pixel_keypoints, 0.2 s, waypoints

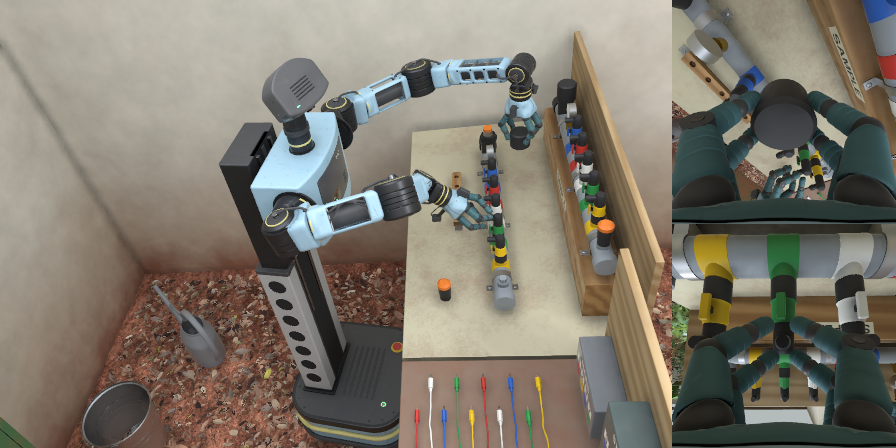R 425 -17 1710, 87 41 26, 12 -69 71, 13, tips 18 -16 129, 19 13 128, -19 13 128, -19 -13 128. L 545 -263 1774, 20 72 67, 74 34 -58, 40, tips 19 28 130, 19 -28 131, -19 -28 131, -19 28 131. Base. Camera 1380, -20 -72 -67

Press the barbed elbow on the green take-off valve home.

R618468503653501501653487505t500494502i500510503m500510503r500490503 L682315500689369502675364498t500485496i500524492m500525492r500476492
